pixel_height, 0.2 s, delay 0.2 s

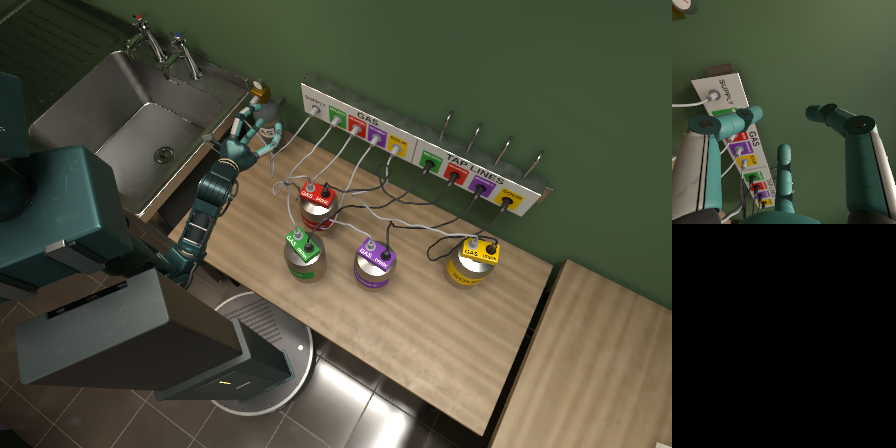R -204 821 660, 54 -10 84, 48 -78 -40, 59, tips 0 -38 152, 33 19 153, -33 19 153. Base. Camera 1293, -2 91 41, 100 2 0

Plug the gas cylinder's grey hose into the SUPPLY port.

done
